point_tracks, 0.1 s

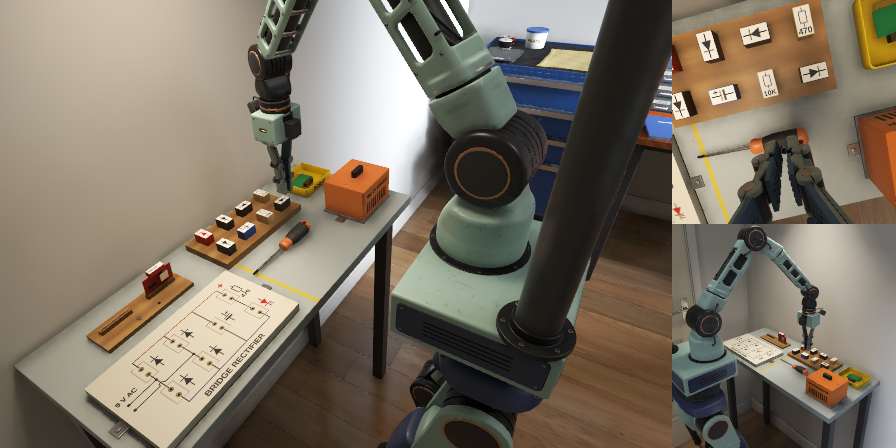R -120 -93 1006, 3 80 59, 52 -52 68, 8. Base. Camera 655, -4 -81 -59
0: (277.8, 135.1, 0.935)
1: (279.7, 185.6, 0.997)
2: (286.9, 180.2, 1.015)
base: (0.000, 0.000, 0.000)

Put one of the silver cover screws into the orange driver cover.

0: (297.8, 127.3, 0.964)
1: (298.9, 176.5, 1.027)
2: (304.9, 171.8, 1.045)
